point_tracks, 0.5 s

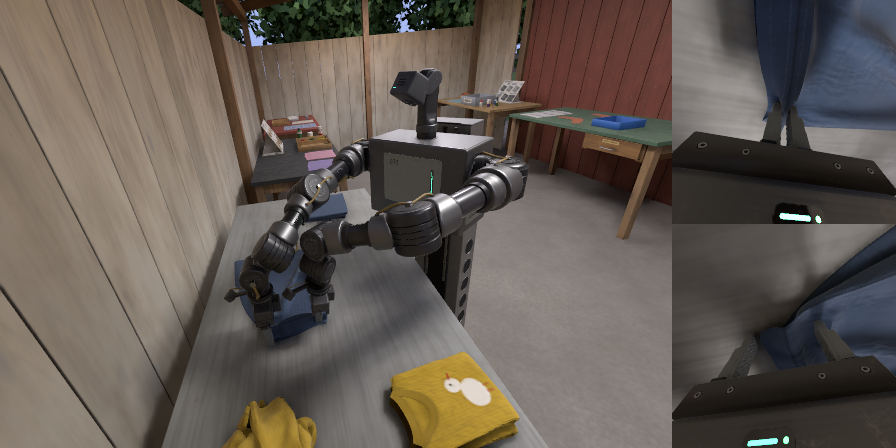R -189 303 903, 7 86 50, -20 -48 85, 80. L -53 272 938, -3 80 60, -19 -60 78, 8. Base. Camera 680, -9 -89 -45
0: (261.1, 297.5, 0.842)
1: (269.5, 342.5, 0.860)
2: (268.8, 315.6, 0.945)
10: (317.0, 287.1, 0.866)
11: (316.5, 310.3, 0.949)
12: (317.9, 318.2, 0.927)
base: (0.000, 0.000, 0.000)

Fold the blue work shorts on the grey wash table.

0: (261.3, 299.3, 0.845)
1: (269.7, 344.1, 0.863)
2: (269.0, 317.2, 0.948)
10: (317.0, 287.3, 0.866)
11: (316.6, 310.9, 0.948)
12: (317.9, 317.9, 0.928)
